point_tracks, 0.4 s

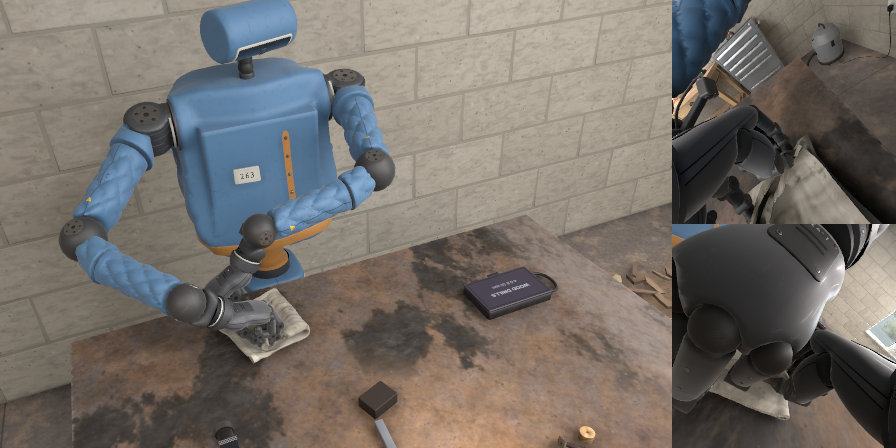R -154 243 1224, 21 78 59, 85 -44 29, 3, tips 17 40 122, 25 59 124, 6 60 124, -14 43 56. L -238 203 1268, 8 83 54, 87 -33 37, 0, tips 17 -40 123, 24 -57 124, 6 -55 123, -14 -43 56. Camera 873, -5 -85 -53
0: (244.8, 298.0, 1.154)
1: (256.9, 341.0, 1.221)
2: (266.6, 335.6, 1.228)
3: (0.017, 0.040, 0.122)
4: (0.025, 0.059, 0.124)
5: (0.006, 0.060, 0.124)
6: (-0.014, 0.043, 0.056)
10: (215.0, 272.8, 1.203)
11: (230.0, 314.4, 1.272)
12: (221.4, 318.0, 1.265)
13: (0.017, -0.040, 0.123)
14: (0.024, -0.057, 0.124)
15: (0.006, -0.055, 0.123)
16: (-0.014, -0.043, 0.056)

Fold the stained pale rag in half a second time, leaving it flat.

0: (245.1, 298.9, 1.156)
1: (257.7, 341.5, 1.223)
2: (266.1, 336.8, 1.229)
3: (0.019, 0.050, 0.118)
4: (0.024, 0.052, 0.122)
5: (0.006, 0.053, 0.121)
6: (-0.013, 0.042, 0.057)
10: (211.3, 276.4, 1.201)
11: (224.5, 318.9, 1.268)
12: (215.7, 322.2, 1.260)
13: (0.019, -0.053, 0.118)
14: (0.023, -0.050, 0.122)
15: (0.006, -0.051, 0.121)
16: (-0.013, -0.042, 0.056)
